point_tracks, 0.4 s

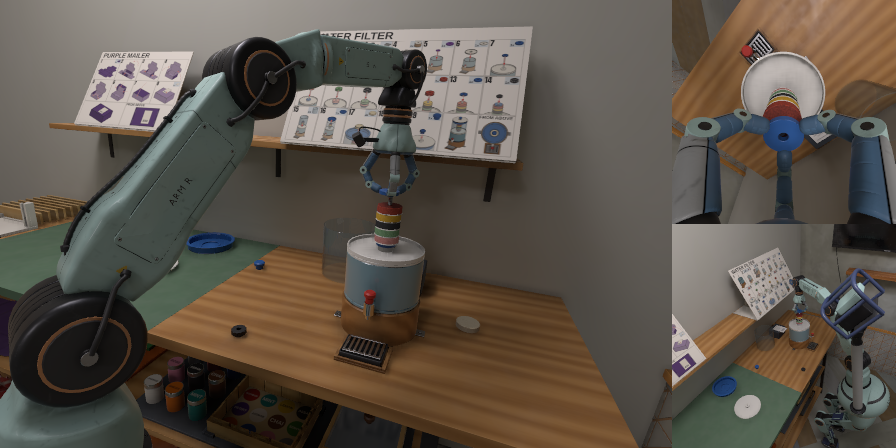R 115 -65 782, -6 96 28, 3 -28 96, 37, tips 0 -26 133, 23 14 132, -23 14 132. Base. Camera 484, 5 -96 -29
0: (393.9, 137.2, 0.748)
1: (389.3, 196.0, 0.754)
2: (386.5, 190.9, 0.809)
3: (0.000, -0.026, 0.133)
4: (0.023, 0.014, 0.132)
5: (-0.023, 0.014, 0.132)
base: (0.000, 0.000, 0.000)

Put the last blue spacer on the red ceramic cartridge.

0: (394.7, 141.4, 0.751)
1: (390.2, 199.3, 0.764)
2: (388.1, 195.4, 0.804)
3: (0.000, -0.018, 0.129)
4: (0.015, 0.008, 0.128)
5: (-0.015, 0.008, 0.128)
